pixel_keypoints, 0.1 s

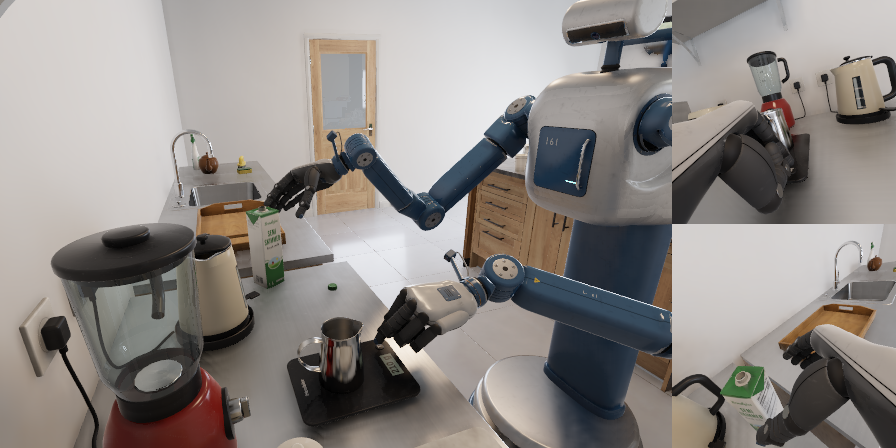R -151 -50 1091, -51 82 -25, -69 -22 69, 127, tips 21 -8 177, 30 140 178, 6 141 177, -18 141 173, -40 141 149. L 97 237 765, -65 72 26, 63 32 71, 0, tips 30 -63 114, 25 -68 177, 9 -62 105, -14 -57 94, -32 -55 85. Camera 522, -3 -94 -33

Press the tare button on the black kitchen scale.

R470426500t500500500i500500500r500500500l500500500 L586613501t501499500i500500500m500500500r500500500l500500500
